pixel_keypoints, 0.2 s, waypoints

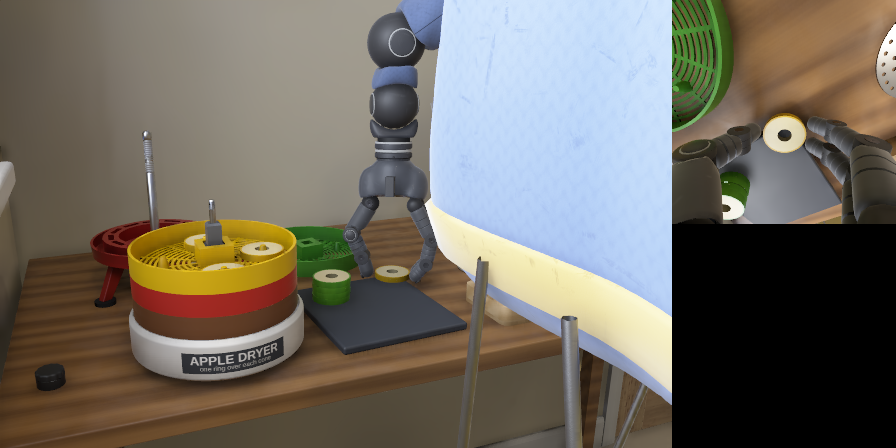R 92 70 1068, 0 99 17, 98 3 -20, 60, tips 0 -42 177, 15 40 178, -15 40 178. Base. Camera 400, 0 -96 -28

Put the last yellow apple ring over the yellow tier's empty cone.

R555454500534560499575563501t500506500i500491500m500496500
